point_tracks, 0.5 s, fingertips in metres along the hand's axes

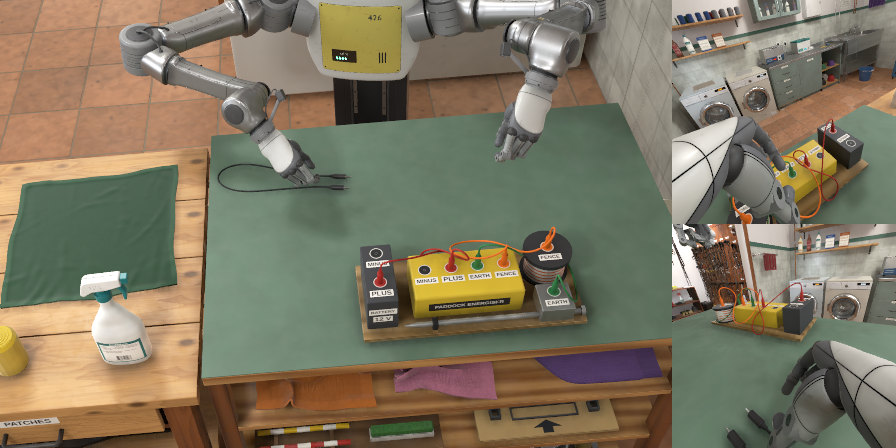R -49 -121 1977, 63 38 68, 27 71 -65, 14, tips 16 28 122, 18 69 124, 6 47 80, -11 44 72. L 327 -147 1676, -33 59 73, 13 -74 66, 11, tips 16 -31 122, 18 -70 124, 7 -47 80, -11 -43 71. Base. Camera 1459, -4 -67 -74
0: (280.6, 149.8, 1.896)
1: (312.5, 167.4, 1.988)
2: (316.1, 177.0, 1.966)
3 thumb: (0.016, 0.028, 0.122)
4 index: (0.018, 0.069, 0.124)
5 middle: (0.006, 0.047, 0.080)
6 ring: (-0.011, 0.044, 0.072)
10: (526.6, 108.9, 1.588)
11: (496.8, 144.9, 1.686)
12: (496.8, 155.5, 1.666)
13 thumb: (0.016, -0.031, 0.122)
14 index: (0.018, -0.070, 0.124)
15 middle: (0.007, -0.047, 0.080)
16 ring: (-0.011, -0.043, 0.071)
base: (0.000, 0.000, 0.000)

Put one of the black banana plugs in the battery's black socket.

0: (290.1, 152.6, 1.915)
1: (322.2, 171.8, 2.003)
2: (324.6, 179.7, 1.985)
3 thumb: (0.017, 0.034, 0.122)
4 index: (0.018, 0.066, 0.123)
6 ring: (-0.011, 0.044, 0.071)
10: (526.6, 109.0, 1.588)
11: (496.8, 145.1, 1.686)
12: (496.8, 155.4, 1.666)
